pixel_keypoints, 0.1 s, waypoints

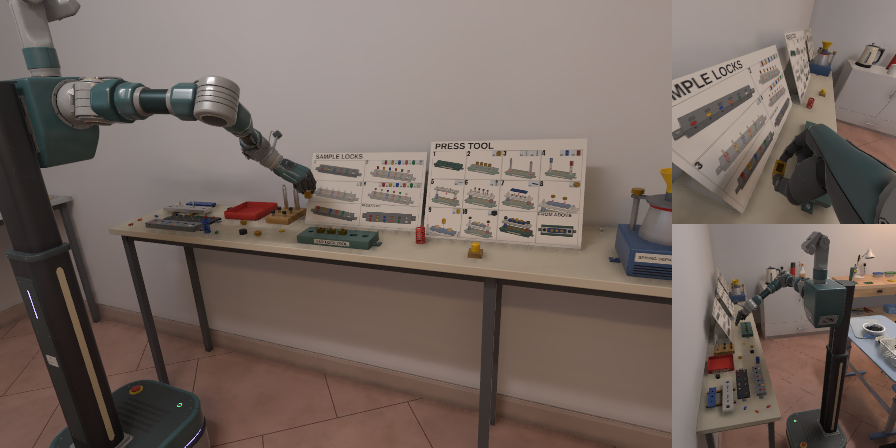R -98 -111 1372, 27 69 67, 90 6 -43, 7, tips 14 33 123, 16 65 124, 7 45 63, -10 43 56, -22 42 51. Base. Camera 457, -8 -95 -31

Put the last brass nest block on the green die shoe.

R466410477476453478480452481t501509497i501491498m500500500r500499501l500500500 B500500500
